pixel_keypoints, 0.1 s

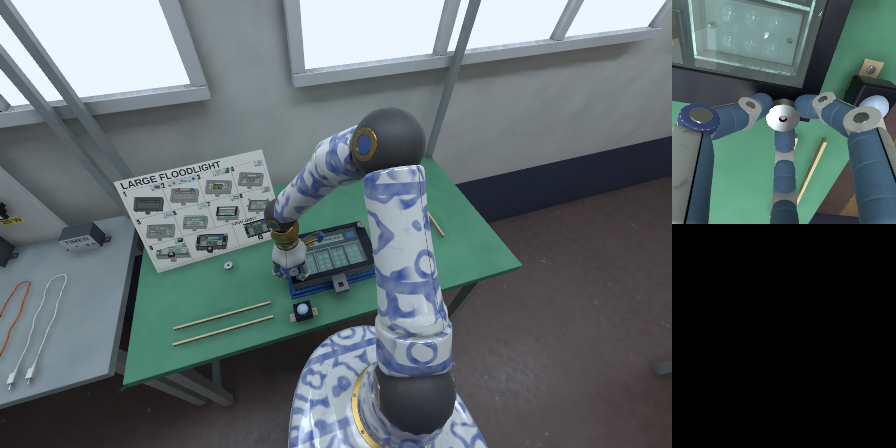R -121 139 824, 0 64 77, -4 77 -64, 20, tips 0 -19 147, 15 10 146, -15 10 147. Base. Camera 1606, 0 -64 -77

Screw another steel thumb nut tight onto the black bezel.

R452534499460564492454574506t500511495i488490493m512491493 B500500500
